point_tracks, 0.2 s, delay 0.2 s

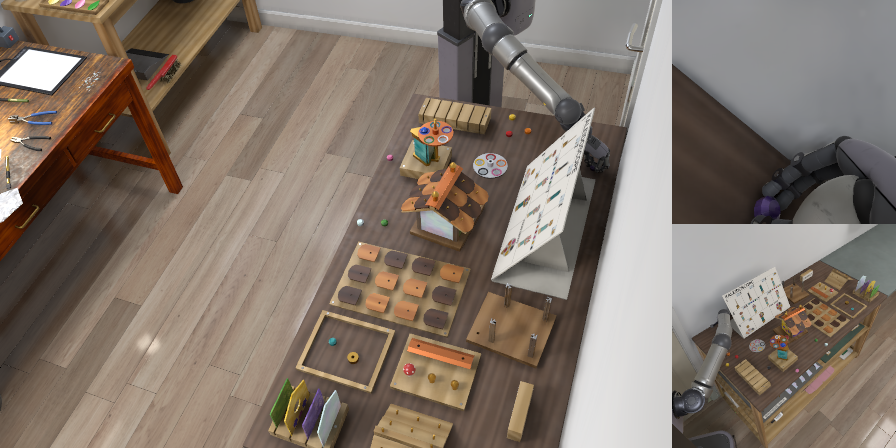R 739 -167 1971, 14 62 77, 79 40 -46, 14, tips 13 25 104, 20 51 106, 5 52 106, -8 34 53. Base. Camera 1527, -13 -63 -77
0: (600.0, 134.4, 1.879)
1: (587.6, 162.5, 1.979)
2: (599.1, 166.8, 1.963)
3: (0.013, 0.025, 0.104)
4: (0.020, 0.051, 0.106)
5: (0.005, 0.052, 0.106)
6: (-0.008, 0.034, 0.053)
base: (0.000, 0.000, 0.000)

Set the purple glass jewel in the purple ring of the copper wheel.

0: (608.0, 102.2, 1.834)
1: (597.1, 133.6, 1.931)
2: (604.1, 136.1, 1.921)
3: (0.013, 0.030, 0.103)
4: (0.020, 0.048, 0.104)
5: (0.005, 0.048, 0.104)
6: (-0.008, 0.034, 0.051)
